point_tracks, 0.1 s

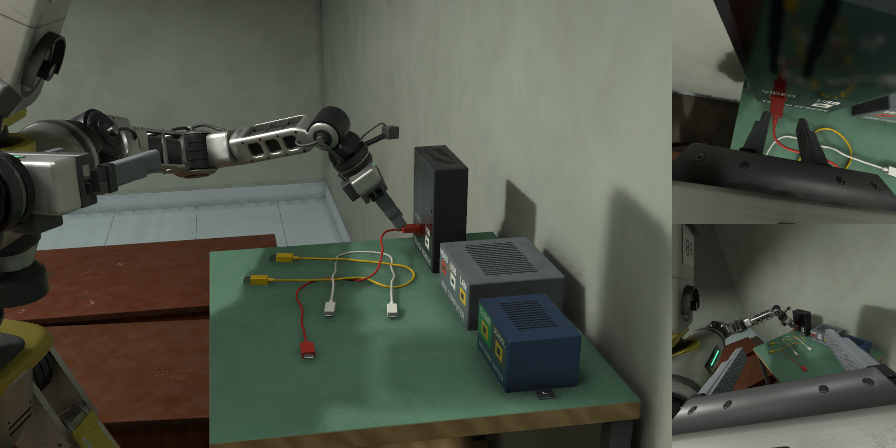R -235 -63 845, 42 -26 87, 90 5 -43, 110. L 110 -12 1538, 59 74 33, 8 35 -93, 37. Base. Camera 1462, -2 -94 -35
0: (8.2, 186.5, 0.741)
1: (50.0, 158.5, 0.872)
2: (152.2, 161.4, 0.817)
10: (357.5, 166.2, 1.499)
11: (397.9, 221.9, 1.512)
12: (393.4, 211.3, 1.565)
base: (0.000, 0.000, 0.000)

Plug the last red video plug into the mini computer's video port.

0: (7.9, 186.6, 0.740)
1: (49.8, 158.5, 0.872)
2: (152.0, 161.5, 0.817)
10: (343.5, 162.4, 1.464)
11: (380.0, 224.1, 1.463)
12: (382.3, 211.6, 1.522)
